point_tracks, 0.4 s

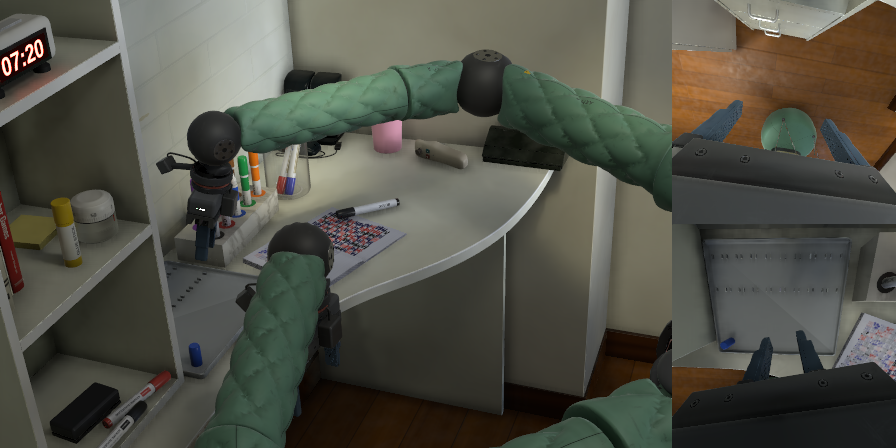R -224 39 1766, -14 85 51, 16 -49 86, 34. L -32 223 1462, 7 87 48, 44 -46 77, 110. Base. Camera 1768, -7 -87 -49
0: (209.5, 184.8, 1.705)
1: (199.9, 253.9, 1.743)
2: (208.3, 237.7, 1.789)
10: (305.4, 309.9, 1.403)
11: (332.9, 354.6, 1.512)
12: (290.5, 407.9, 1.412)
base: (0.000, 0.000, 0.000)

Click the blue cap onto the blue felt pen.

0: (206.7, 230.3, 1.638)
1: (197.5, 301.7, 1.674)
2: (204.0, 283.7, 1.721)
10: (305.2, 310.1, 1.404)
11: (332.7, 354.9, 1.512)
12: (290.2, 408.1, 1.412)
